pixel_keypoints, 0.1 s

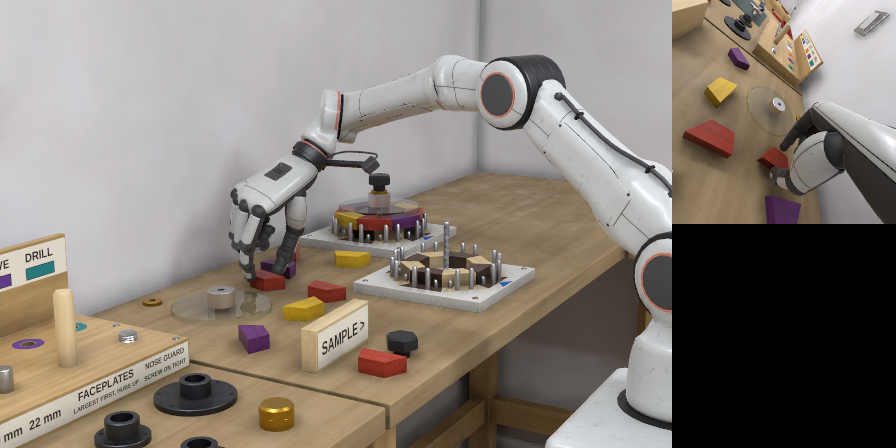R -121 75 1777, -15 95 28, -75 7 -65, 19, tips 21 38 177, 22 96 178, 9 61 105, -14 57 94, -30 55 85. Base. Camera 503, -1 -97 -22

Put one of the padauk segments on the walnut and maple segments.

R439468501436567500421570502t500504500i500494500m500500500r500500499l500500500 B500500500
